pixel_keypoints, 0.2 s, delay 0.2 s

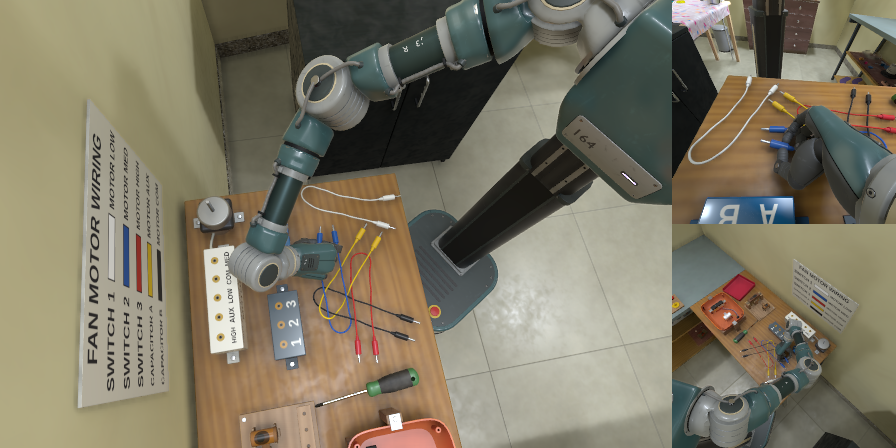R -36 43 891, 0 -18 98, 99 17 3, 0, tips 18 35 107, 19 56 108, 6 44 63, -10 41 57, -22 41 52. Base. Camera 865, 6 -33 -94

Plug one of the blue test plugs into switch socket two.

R494526449484518456490521457t500506497i501493497m500500500r500501499l500501499 B500500500
